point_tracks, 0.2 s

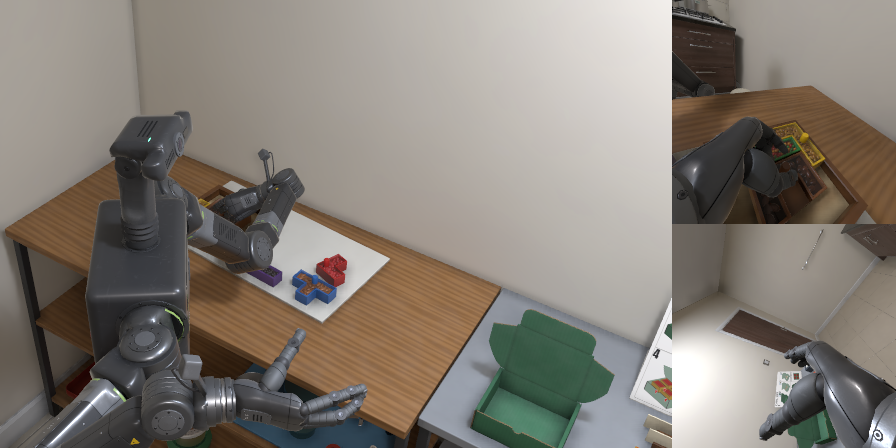R -11 194 1129, 70 -51 49, 70 60 -37, 96, tips 15 -12 123, 21 106 124, 4 106 125, -13 107 122, -28 104 102. L -319 -55 2316, -55 13 83, 75 -37 55, 16, tips 15 -25 125, 15 -69 126, 7 -42 67, -10 -41 59, -22 -40 53. Base. Camera 1474, 7 -79 -61
0: (262.3, 418.3, 1.069)
1: (298.2, 335.8, 1.150)
2: (357.1, 392.0, 1.107)
3: (0.015, -0.012, 0.123)
4: (0.021, 0.106, 0.124)
5: (0.004, 0.106, 0.125)
6: (-0.013, 0.107, 0.122)
7: (-0.028, 0.104, 0.102)
10: (241.7, 196.8, 2.217)
11: (227.6, 201.2, 2.326)
12: (217.3, 205.7, 2.306)
13: (0.015, -0.025, 0.125)
14: (0.015, -0.069, 0.126)
15: (0.007, -0.042, 0.067)
16: (-0.010, -0.041, 0.059)
17: (-0.022, -0.040, 0.053)
base: (0.000, 0.000, 0.000)

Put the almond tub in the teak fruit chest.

0: (262.4, 418.4, 1.069)
1: (298.4, 336.0, 1.150)
2: (357.2, 392.2, 1.107)
10: (243.5, 192.8, 2.189)
11: (231.8, 196.9, 2.301)
12: (220.2, 201.0, 2.282)
13: (0.015, -0.024, 0.125)
14: (0.015, -0.070, 0.126)
15: (0.006, -0.043, 0.073)
16: (-0.010, -0.041, 0.063)
17: (-0.021, -0.039, 0.056)
